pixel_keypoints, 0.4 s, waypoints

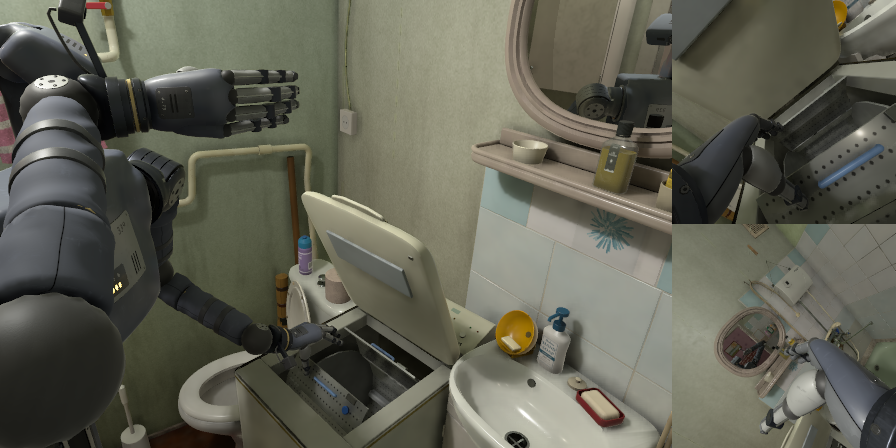R -108 -183 602, 49 -33 81, 87 14 -47, 96, tips 15 -12 123, 21 106 124, 4 106 125, -13 107 122, -28 104 102. L -35 352 1248, 34 71 61, -73 61 -30, 96, tips 15 13 123, 21 -106 124, 4 -106 125, -13 -107 122, -28 -104 102. Camera 1688, 0 -90 -43

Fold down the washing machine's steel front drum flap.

R346301500 L482669538483727537514682535t500499500i500500500m500500500
